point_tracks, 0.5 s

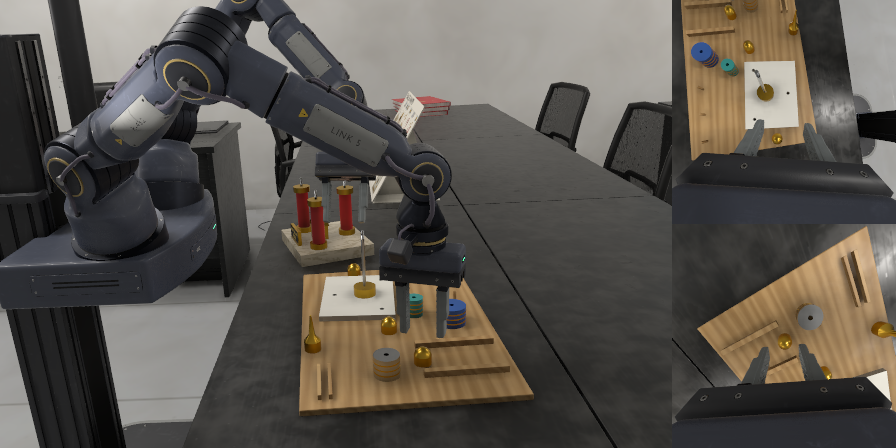R 124 144 863, 5 95 31, -93 -6 36, 42. L 16 -15 1146, -4 99 -13, -98 -1 19, 56. Base. Camera 483, -6 -95 -31
0: (421.2, 245.1, 0.826)
1: (443.5, 326.9, 0.852)
2: (401.0, 321.5, 0.874)
10: (345.5, 153.3, 1.161)
11: (323.6, 215.1, 1.153)
12: (363.2, 215.5, 1.138)
base: (0.000, 0.000, 0.000)

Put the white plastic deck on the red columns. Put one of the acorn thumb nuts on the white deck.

0: (421.3, 245.3, 0.826)
1: (443.5, 327.1, 0.852)
2: (401.0, 321.7, 0.874)
10: (360.0, 188.3, 1.096)
11: (340.9, 255.2, 1.081)
12: (383.6, 253.8, 1.076)
